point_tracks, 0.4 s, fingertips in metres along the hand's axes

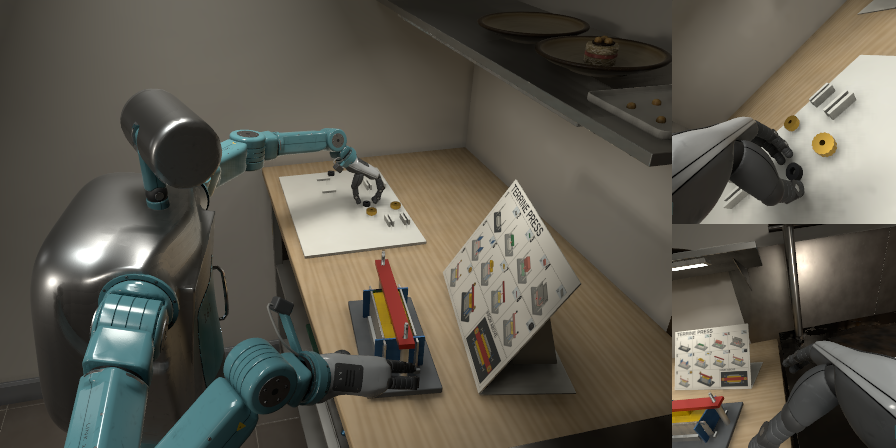R 49 208 891, 17 19 97, 98 10 -19, 96, tips 15 -12 123, 24 105 124, 6 106 125. L 93 -75 1871, 0 87 49, -97 12 -20, 34, tips 15 -22 125, 24 -71 126, 7 -71 126. Base. Camera 893, 0 -87 -50
0: (357.8, 371.3, 0.775)
1: (329.4, 362.1, 0.902)
2: (409.0, 373.6, 0.880)
3 thumb: (0.015, -0.012, 0.123)
4 index: (0.024, 0.105, 0.124)
5 middle: (0.006, 0.106, 0.125)
10: (366.6, 161.5, 1.812)
11: (357.1, 199.0, 1.865)
12: (374.3, 197.1, 1.876)
13 thumb: (0.015, -0.022, 0.125)
14 index: (0.024, -0.071, 0.126)
15 middle: (0.007, -0.071, 0.126)
base: (0.000, 0.000, 0.000)

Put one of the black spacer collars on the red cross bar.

0: (357.8, 371.2, 0.775)
1: (329.5, 362.1, 0.902)
2: (409.0, 373.6, 0.880)
10: (366.7, 163.7, 1.814)
11: (360.2, 200.8, 1.870)
12: (371.5, 199.5, 1.877)
13 thumb: (0.015, -0.031, 0.125)
14 index: (0.024, -0.061, 0.126)
15 middle: (0.007, -0.061, 0.126)
